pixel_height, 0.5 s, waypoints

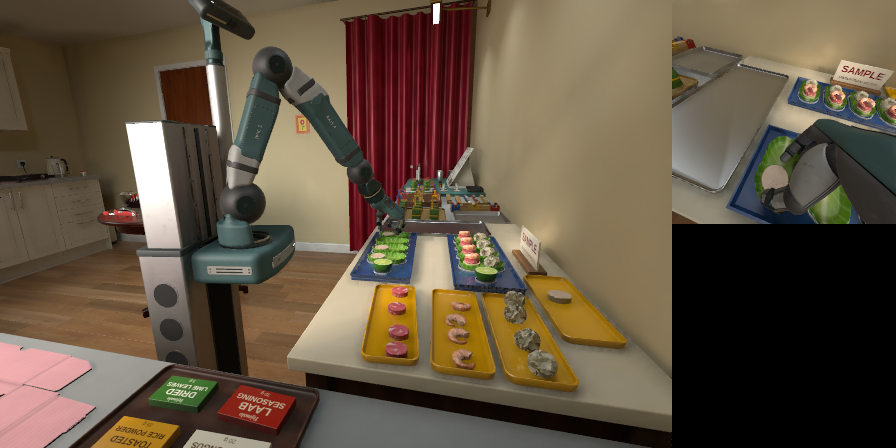R 166 273 1060, -5 85 53, 90 26 -34, 27, tips 15 17 125, 15 76 126, 6 43 73. Base. Camera 314, -1 23 97, 100 4 0

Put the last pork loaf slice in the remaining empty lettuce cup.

R403219084495510497503t500498500i500502500m500500500 B500500500
